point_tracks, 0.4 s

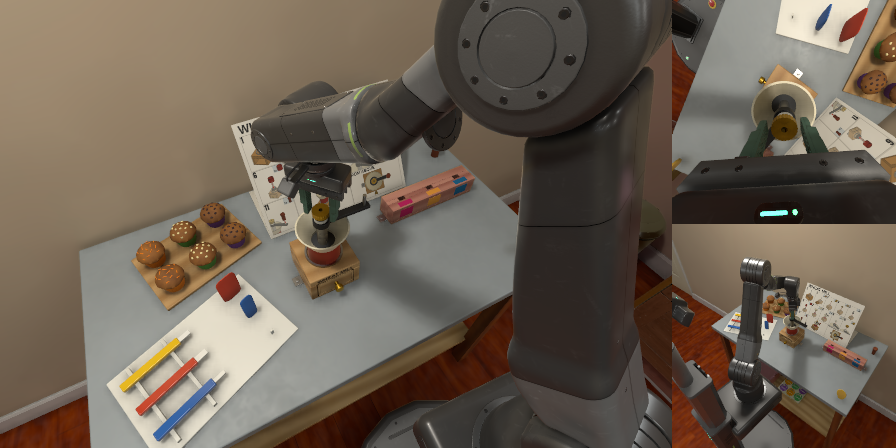R -30 -26 703, 2 61 79, -92 -30 25, 46. Base. Camera 764, -1 -62 -79
0: (316.2, 164.5, 0.608)
1: (335.1, 214.5, 0.695)
2: (304.7, 204.8, 0.711)
base: (0.000, 0.000, 0.000)

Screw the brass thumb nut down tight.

0: (316.7, 164.4, 0.608)
1: (335.6, 204.7, 0.710)
2: (304.4, 214.7, 0.695)
